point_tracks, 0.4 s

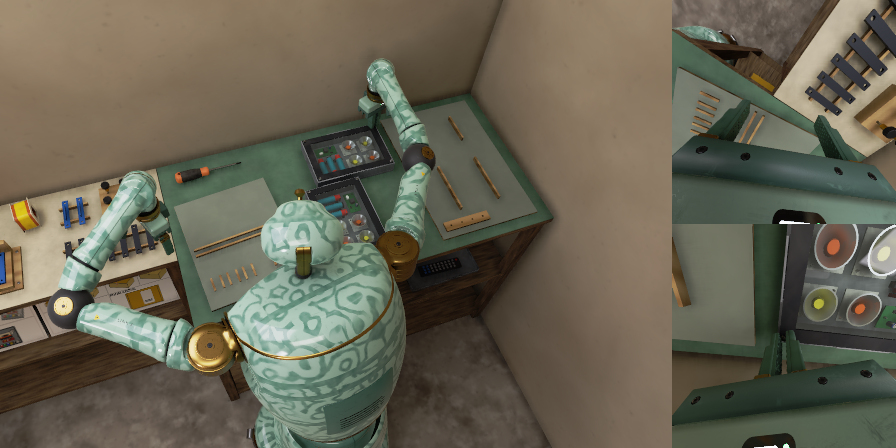R 120 -326 1729, -5 53 85, -77 52 -37, 8. L -462 35 1397, -5 54 84, -67 -64 37, 90. Base. Camera 2138, 5 -53 -85
0: (376.4, 94.8, 1.628)
1: (375.4, 120.1, 1.734)
2: (369.0, 124.0, 1.724)
10: (146.2, 211.0, 1.295)
11: (146.2, 222.9, 1.417)
12: (169.4, 250.4, 1.376)
base: (0.000, 0.000, 0.000)

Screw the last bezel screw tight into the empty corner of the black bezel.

0: (376.4, 94.9, 1.628)
1: (378.3, 120.5, 1.735)
2: (366.4, 124.1, 1.725)
10: (146.2, 211.1, 1.295)
11: (146.2, 223.0, 1.417)
12: (169.4, 250.6, 1.376)
base: (0.000, 0.000, -0.001)
